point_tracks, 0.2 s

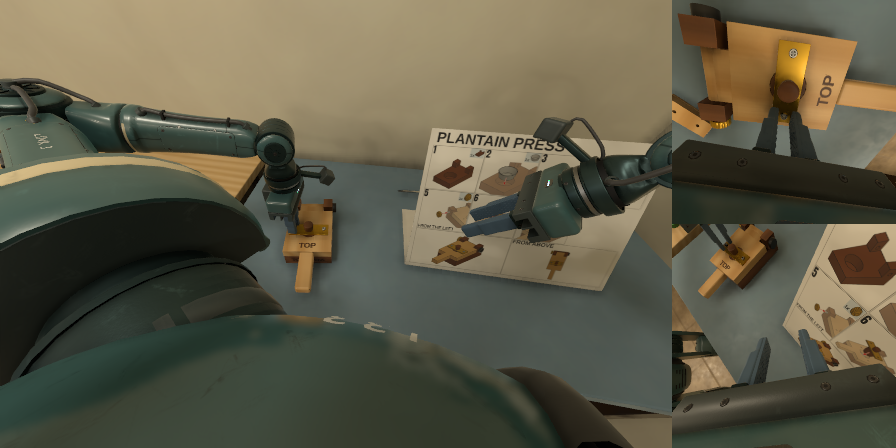R 236 -4 378, -48 27 83, 62 -57 54, 38. L -101 2 532, 0 67 75, -11 74 -66, 16. Base. Head 42 48. Camera 466, 0 -67 -74
0: (571.9, 193.2, 0.278)
1: (469.9, 230.6, 0.362)
2: (479.4, 211.1, 0.393)
10: (283.9, 183.5, 0.442)
11: (290.6, 229.5, 0.520)
12: (294.2, 218.3, 0.544)
base: (0.000, 0.000, 0.000)
head: (0.733, 0.839)

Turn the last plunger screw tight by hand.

0: (571.9, 193.3, 0.278)
1: (469.9, 230.7, 0.362)
2: (479.5, 211.1, 0.393)
10: (284.1, 183.5, 0.443)
11: (290.9, 229.4, 0.521)
12: (294.4, 218.2, 0.544)
